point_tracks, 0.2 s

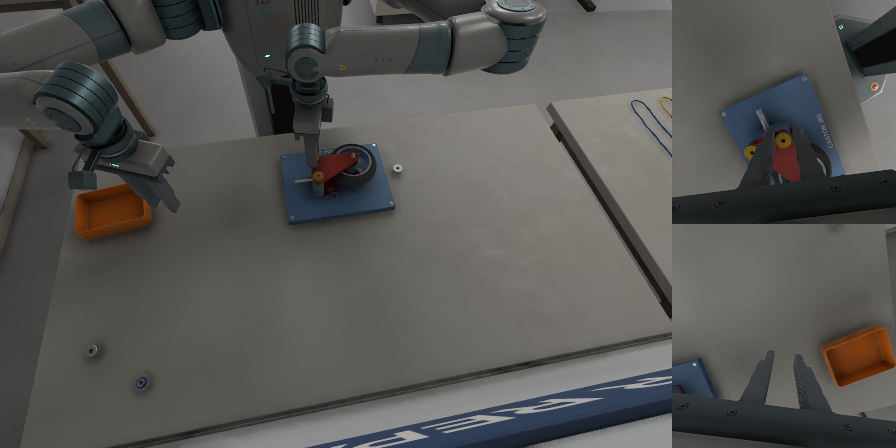R -338 -42 671, -2 46 89, -97 -22 9, 32. L -54 -159 793, -2 48 88, 8 -88 48, 28. Base. Camera 1508, 2 -47 -88
0: (131.8, 164.1, 0.564)
1: (175.0, 204.5, 0.668)
2: (150.6, 198.9, 0.673)
10: (309.6, 115.6, 0.688)
11: (312.9, 146.4, 0.805)
12: (310.6, 162.6, 0.782)
base: (0.000, 0.000, 0.000)

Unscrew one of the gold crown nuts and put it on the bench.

0: (133.0, 162.8, 0.564)
1: (175.9, 203.5, 0.668)
2: (151.5, 197.9, 0.672)
10: (321.1, 118.4, 0.685)
11: (322.7, 148.9, 0.802)
12: (320.7, 164.9, 0.779)
